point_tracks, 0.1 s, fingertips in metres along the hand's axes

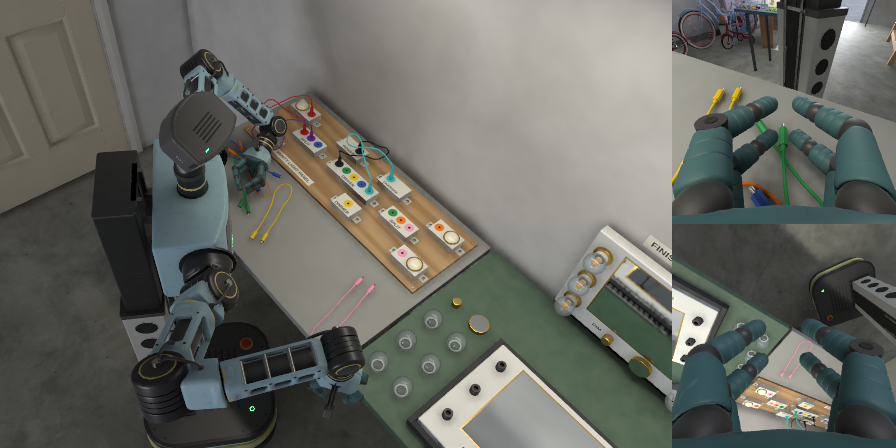R 2 329 1265, -4 51 86, -97 -24 9, 31, tips 19 -24 131, 19 24 131, -19 24 131, -19 -24 131. L -278 -114 1890, -37 86 -35, -93 -33 17, 12, tips 19 15 130, 19 -13 129, -19 -13 129, -19 13 129. Base. Camera 1500, 7 -61 -79
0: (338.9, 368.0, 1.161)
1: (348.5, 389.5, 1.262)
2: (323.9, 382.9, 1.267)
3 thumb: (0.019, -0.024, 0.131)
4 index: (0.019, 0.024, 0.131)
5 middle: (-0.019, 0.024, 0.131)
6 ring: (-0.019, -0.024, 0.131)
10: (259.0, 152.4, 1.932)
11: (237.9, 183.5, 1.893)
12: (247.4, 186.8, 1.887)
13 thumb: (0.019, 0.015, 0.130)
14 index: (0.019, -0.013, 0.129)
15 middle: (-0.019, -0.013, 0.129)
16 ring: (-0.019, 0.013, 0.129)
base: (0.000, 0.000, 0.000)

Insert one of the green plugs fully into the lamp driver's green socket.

0: (338.9, 368.0, 1.161)
1: (348.5, 389.5, 1.262)
2: (323.9, 382.8, 1.267)
5 middle: (-0.019, 0.024, 0.130)
10: (254.9, 156.9, 1.931)
11: (232.8, 188.3, 1.896)
12: (245.3, 192.6, 1.889)
13 thumb: (0.019, 0.019, 0.131)
14 index: (0.019, -0.019, 0.131)
15 middle: (-0.019, -0.019, 0.131)
16 ring: (-0.019, 0.019, 0.131)
